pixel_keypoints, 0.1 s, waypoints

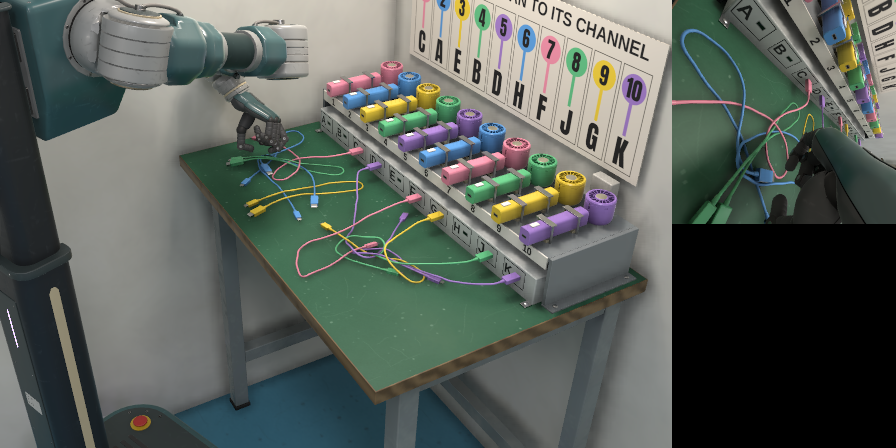R -165 -151 1774, -7 99 16, 100 6 4, 17, tips 17 25 106, 17 69 108, 6 43 74, -10 40 66, -22 39 60. Base. Camera 892, 0 -83 -55

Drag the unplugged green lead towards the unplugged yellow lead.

R431315495414392505426397498t500500500i500500500m499500501r500500499l501501499 B500500500
